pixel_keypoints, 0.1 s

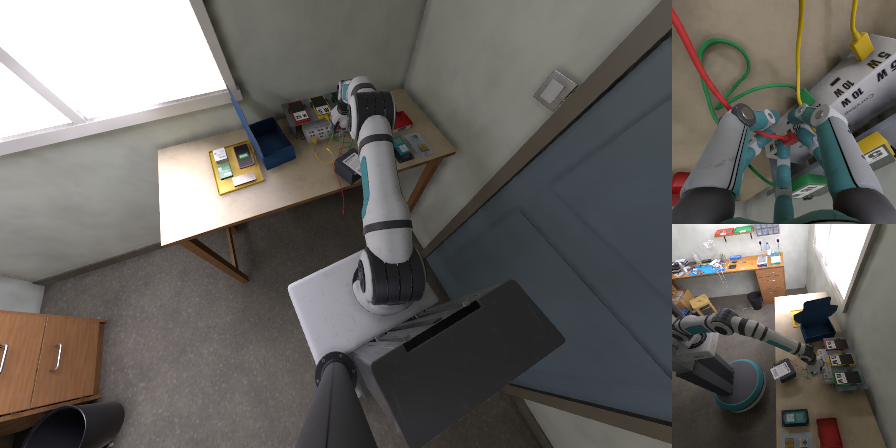R 17 -457 1084, -11 15 98, -16 -98 13, 30, tips 0 -22 147, 21 -7 147, 14 19 147, -14 19 147, -21 -7 147. Base. Camera 1666, 0 -46 -89

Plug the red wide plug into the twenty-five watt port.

R506335502503363502502354501t500501500i500501500m493499498r508497497l500500500 B500500500
